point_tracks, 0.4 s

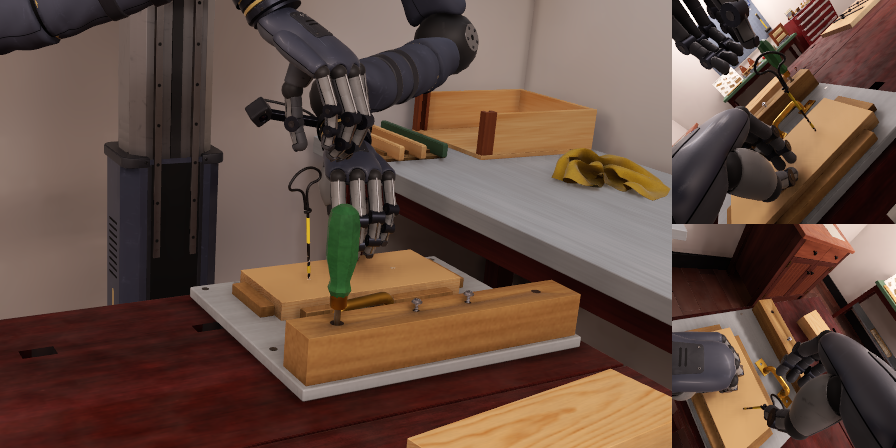R -14 -84 1032, -7 96 29, 89 19 -41, 36, tips 15 21 124, 21 72 126, 4 72 125, -13 73 122, -28 75 109. L 7 28 1111, 0 100 -9, -18 9 98, 3, tips 15 -38 124, 21 -56 125, 4 -56 125, -13 -56 121, -28 -58 109. Base. Camera 391, 7 -95 -29
0: (328.9, 23.3, 0.997)
1: (297.7, 137.1, 1.043)
2: (345.7, 145.3, 1.020)
3: (0.015, 0.021, 0.124)
4: (0.021, 0.072, 0.126)
5: (0.004, 0.072, 0.125)
6: (-0.013, 0.073, 0.122)
7: (-0.028, 0.075, 0.109)
10: (341.6, 141.1, 1.122)
11: (339.9, 248.6, 1.122)
12: (343.6, 247.4, 1.100)
13: (0.015, -0.038, 0.124)
14: (0.021, -0.056, 0.125)
15: (0.004, -0.056, 0.125)
16: (-0.013, -0.056, 0.121)
17: (-0.028, -0.058, 0.109)
base: (0.000, 0.000, 0.000)

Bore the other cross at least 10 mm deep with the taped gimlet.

0: (318.3, 22.0, 0.994)
1: (293.1, 140.6, 1.021)
2: (328.2, 139.6, 1.038)
3: (0.015, 0.030, 0.123)
4: (0.021, 0.065, 0.125)
5: (0.004, 0.068, 0.125)
6: (-0.013, 0.070, 0.122)
7: (-0.028, 0.072, 0.109)
10: (341.6, 147.8, 1.125)
11: (338.7, 255.2, 1.134)
12: (344.9, 253.7, 1.097)
13: (0.015, -0.022, 0.127)
